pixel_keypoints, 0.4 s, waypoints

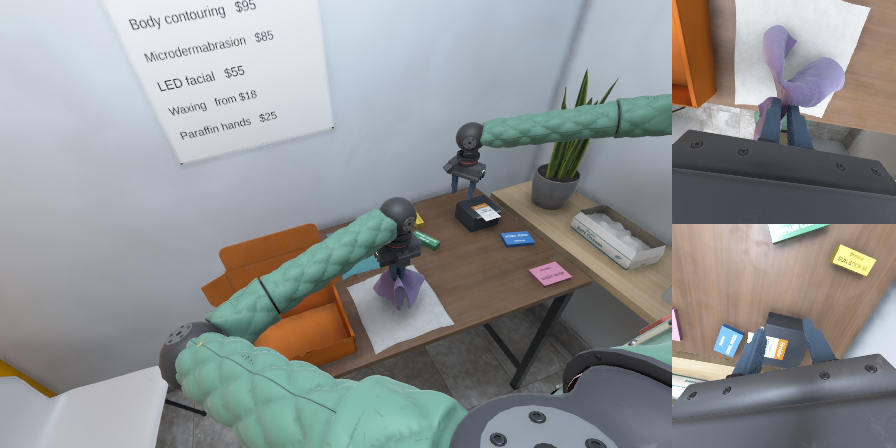R 439 -108 1109, 12 76 64, -69 -40 60, 48. L 168 139 875, 12 76 63, 96 -26 13, 10. Base. Camera 856, -12 -76 -64

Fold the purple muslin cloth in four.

R629407500 L535540495541584494534587496 B500500500
